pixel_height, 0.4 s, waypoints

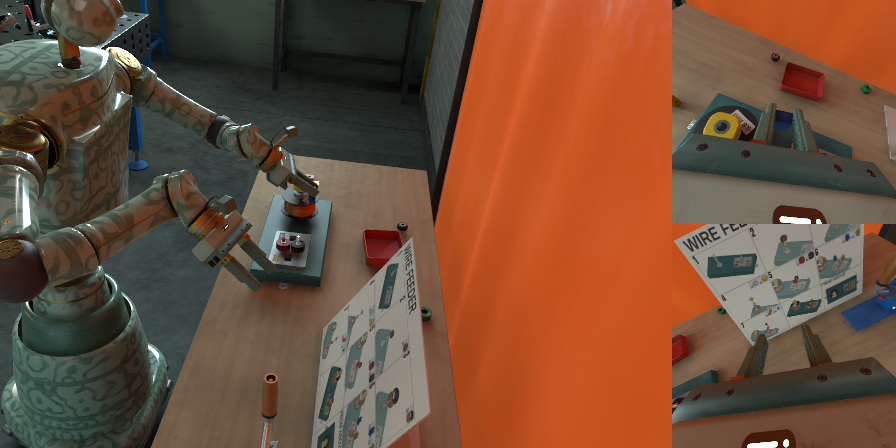R -72 669 850, 76 59 -26, -33 1 -94, 48. L 11 733 1296, 81 58 9, 13 -2 -99, 23. Base. Camera 886, 5 54 84, 100 -9 0

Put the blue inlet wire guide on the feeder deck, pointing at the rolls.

L294210121499521500490 B500500500
